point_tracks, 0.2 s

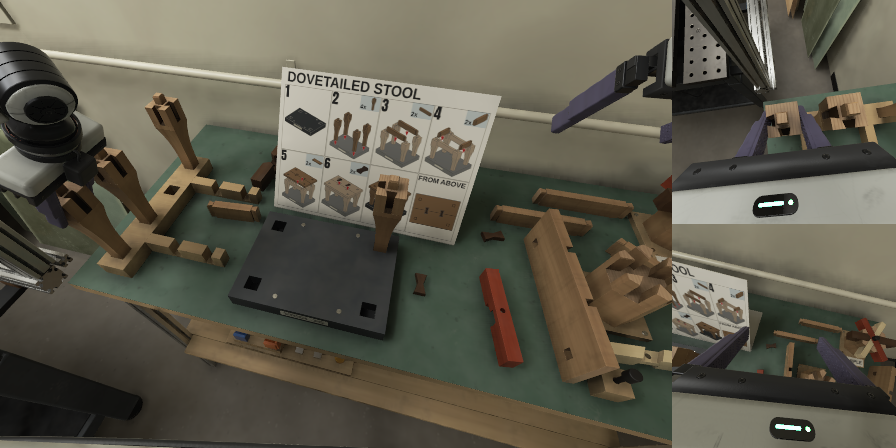R 376 -131 409, 9 6 99, 99 13 -10, 128. L -441 -29 509, -49 44 75, 24 -76 60, 49. Base. Head 2 52. Camera 553, 0 -62 -79
0: (718.3, 78.2, 0.290)
1: (556.5, 120.5, 0.417)
2: (675.4, 131.3, 0.402)
10: (56.0, 163.4, 0.418)
11: (85.8, 191.0, 0.529)
12: (54.2, 221.4, 0.488)
base: (0.000, 0.000, 0.000)
head: (0.033, 0.905)

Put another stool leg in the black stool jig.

0: (718.2, 78.0, 0.290)
1: (556.4, 120.4, 0.417)
2: (675.3, 131.2, 0.402)
10: (55.4, 162.9, 0.417)
11: (82.9, 193.1, 0.525)
12: (56.6, 218.2, 0.491)
